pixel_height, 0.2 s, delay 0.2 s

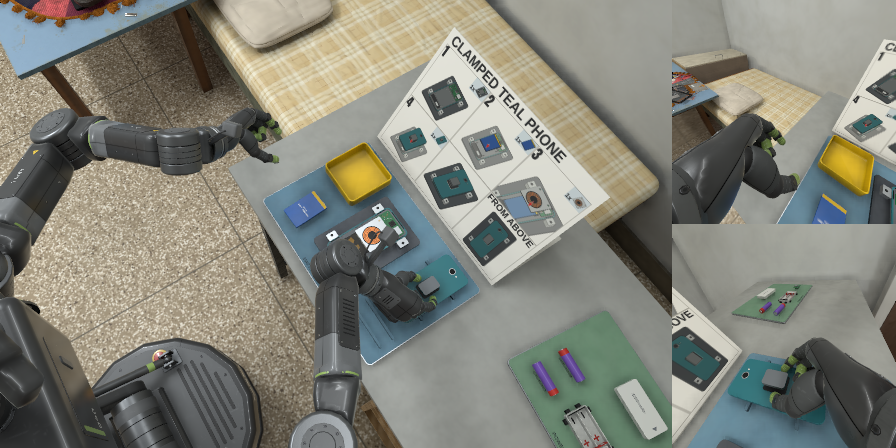R 183 976 247, 56 74 36, 54 0 -84, 21, tips 15 22 125, 15 72 126, 7 43 71, -10 42 62, -22 41 56. L -115 884 522, 64 77 -3, -4 -1 -100, 32, tips 15 -14 124, 15 -79 125, 6 -44 75, -10 -40 66, -21 -39 60. Base. Camera 1013, 1 93 37, 100 -1 0

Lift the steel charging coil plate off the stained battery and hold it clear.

R420279065500500500515t500490500i500509500m500501502r500500503l500500502 L274143130t500500500m500500499r500499499l500500500 B500500500
